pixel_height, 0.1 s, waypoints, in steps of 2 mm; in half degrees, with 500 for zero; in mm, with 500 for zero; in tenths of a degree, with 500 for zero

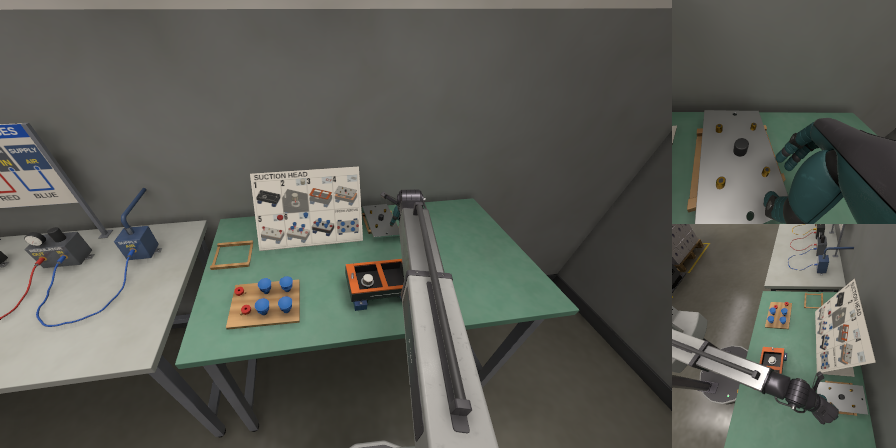R 243 683 861, -24 96 16, 55 0 83, 36, tips 15 21 121, 24 72 123, 6 71 123, -9 31 78, -19 32 70. Base. Camera 1612, 0 63 77, 100 0 0

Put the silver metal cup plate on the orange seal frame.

R390216462500491500493t501509499i500497500m500496499r500499498l501500500 B500500500
